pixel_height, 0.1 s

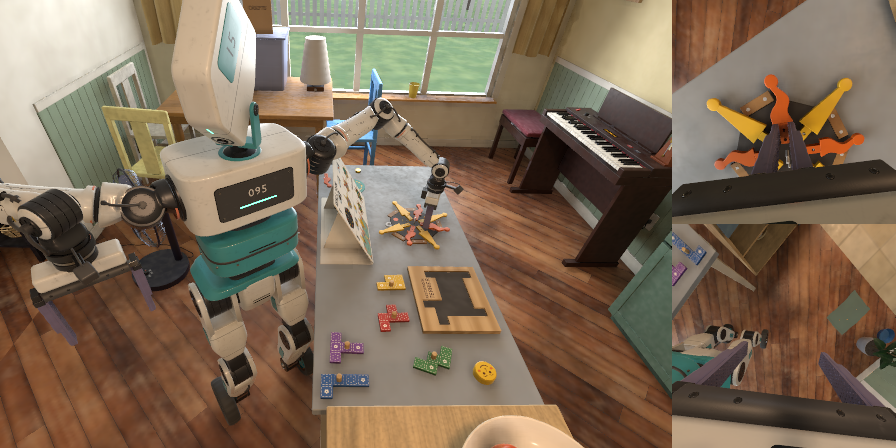R -418 597 429, 0 100 0, -81 0 -59, 128. L 400 891 1134, 0 100 0, -36 0 -93, 16. Base. Camera 917, 2 62 78, 100 -3 0

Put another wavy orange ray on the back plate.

R112318320 L425224021500500500484 B500500500
